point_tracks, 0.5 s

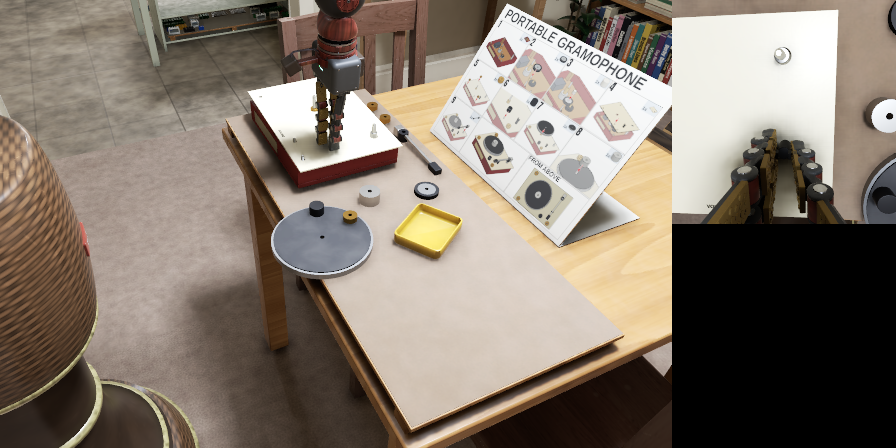R -9 -162 1031, -5 69 72, 43 67 -61, 13. Base. Camera 658, 0 -76 -65
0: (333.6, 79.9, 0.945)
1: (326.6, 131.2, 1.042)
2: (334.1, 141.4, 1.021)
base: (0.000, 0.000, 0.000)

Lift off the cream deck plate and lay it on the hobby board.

0: (334.7, 73.2, 0.932)
1: (328.2, 126.3, 1.027)
2: (332.8, 132.7, 1.016)
